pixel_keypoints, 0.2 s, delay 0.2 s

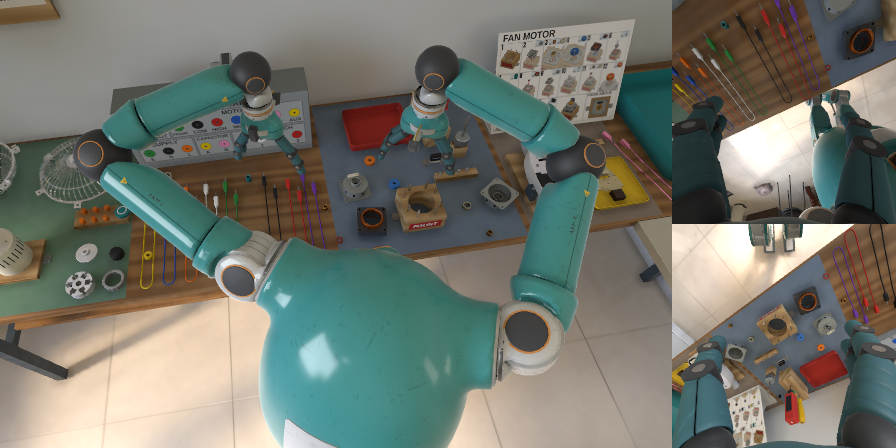R 169 -136 928, 1 52 85, -94 -30 19, 126, tips 0 -75 146, 12 74 147, -12 74 147. L -146 -142 971, 1 52 85, 93 30 -20, 126, tips 0 75 145, 12 -74 147, -12 -74 147. Base. Camera 1068, -1 -52 -85

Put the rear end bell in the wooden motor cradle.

R588342500 L425344499 B503526501
